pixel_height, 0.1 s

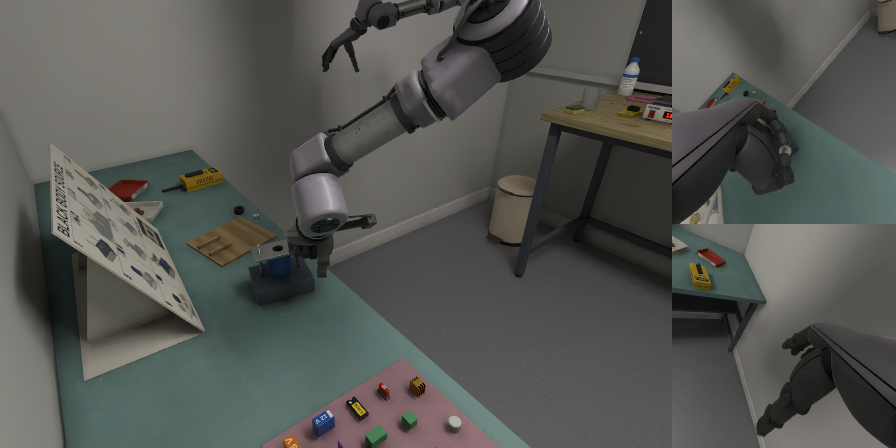R 12 270 1564, 0 100 0, -97 0 25, 96, tips 15 -12 123, 26 105 124, 5 106 125, -16 106 122, -40 102 103. L -43 478 640, 0 100 0, 27 0 -96, 2, tips 15 -33 108, 22 -57 110, 5 -44 66, -12 -41 58, -27 -39 53. Base. Camera 564, -1 51 86, 100 2 0

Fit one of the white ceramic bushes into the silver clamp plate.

R340068293 L306247115500516500498t502496499i500504498m500500497r500499499l500499499 B500500500
